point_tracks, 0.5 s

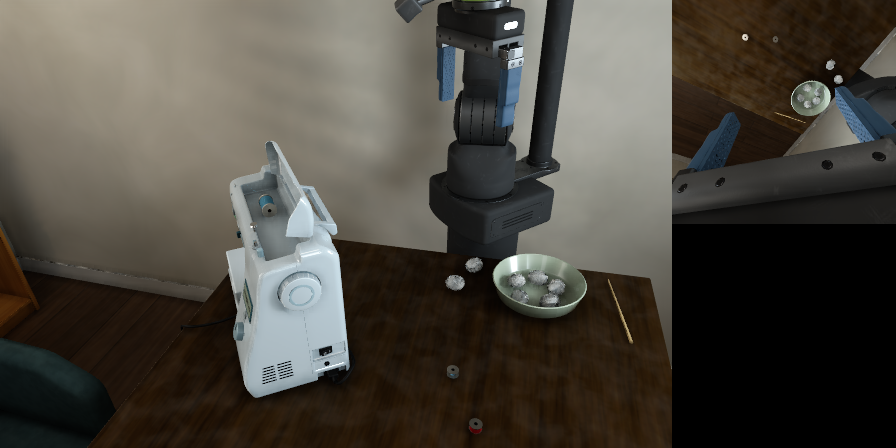R 182 -160 701, 8 84 53, -44 -45 78, 110. Camera 726, -8 -84 -53
0: (478.3, 5.6, 0.637)
1: (506.7, 116.3, 0.650)
2: (443.4, 89.6, 0.752)

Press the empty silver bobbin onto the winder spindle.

0: (475.0, 42.9, 0.657)
1: (501.5, 146.2, 0.679)
2: (441.6, 122.0, 0.762)
